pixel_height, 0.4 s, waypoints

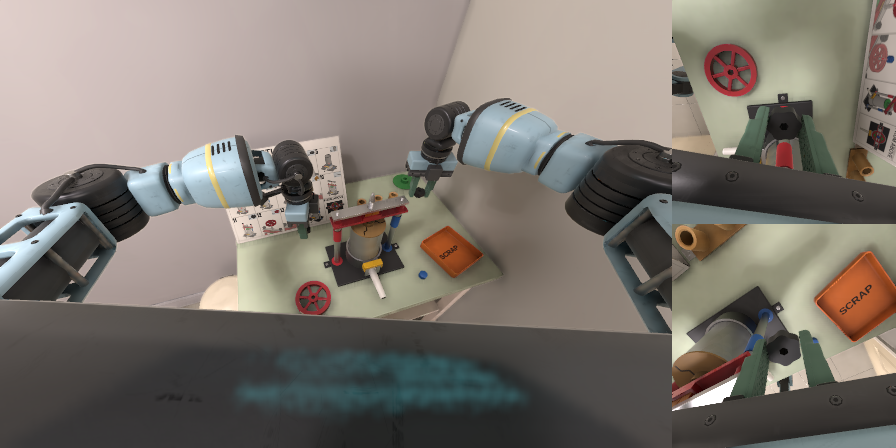R 242 443 487, -1 100 -1, 100 1 -2, 32. L -85 476 377, 1 100 0, 3 0 100, 32. Base. Camera 689, 0 77 64, 100 0 0

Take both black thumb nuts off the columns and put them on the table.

R422210130500537499468 L294258071500505501469 B500500500
